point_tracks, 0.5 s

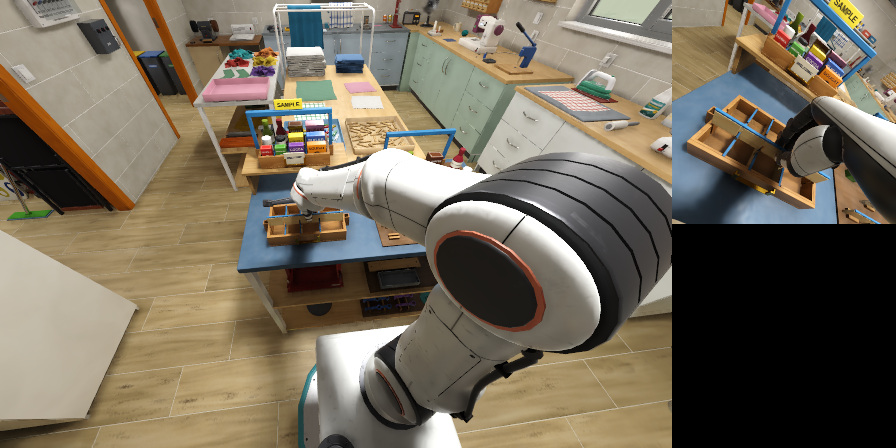R -96 -31 791, -3 60 80, -10 -80 59, 0, tips 21 58 176, 32 77 178, 9 77 177, -15 61 80, -31 60 73. Base. Camera 686, 0 -65 -76
0: (305.4, 190.1, 0.695)
1: (307.9, 216.6, 0.785)
2: (307.7, 212.2, 0.797)
3: (0.021, 0.058, 0.176)
4: (0.032, 0.077, 0.178)
5: (0.009, 0.077, 0.177)
6: (-0.015, 0.061, 0.080)
7: (-0.031, 0.060, 0.073)
base: (0.000, 0.000, 0.000)

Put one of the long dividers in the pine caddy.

0: (306.4, 193.0, 0.699)
1: (308.3, 218.4, 0.791)
2: (308.2, 213.9, 0.803)
3: (0.025, 0.095, 0.159)
4: (0.029, 0.056, 0.169)
5: (0.007, 0.058, 0.167)
6: (-0.015, 0.062, 0.079)
